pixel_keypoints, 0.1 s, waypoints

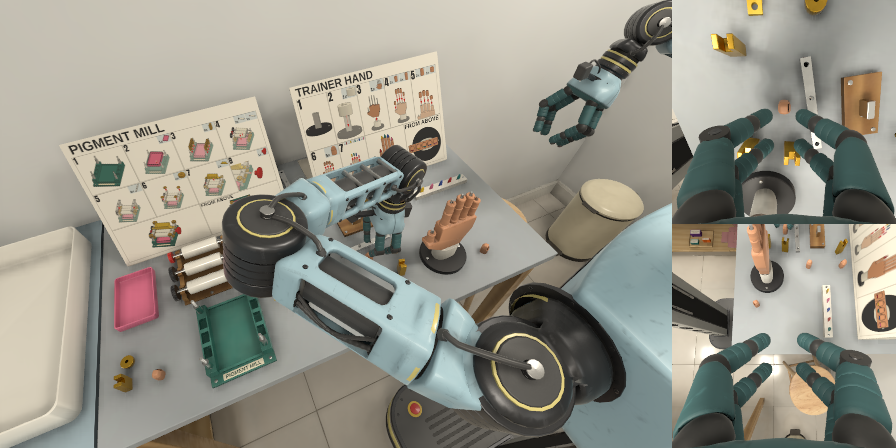R 458 -193 691, -43 70 57, -40 -71 58, 26, tips 18 -21 131, 19 21 131, -19 21 131, -19 -21 131. L 95 45 743, -9 64 76, -23 -76 61, 23, tips 19 19 131, 19 -19 131, -19 -19 131, -19 19 131. Base. Camera 676, -3 -62 -79

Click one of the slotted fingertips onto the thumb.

R763283500t500500500i500500500m500500500r500500500 L551478509537521505542540511i500500500m500500500r500500500 B500499500
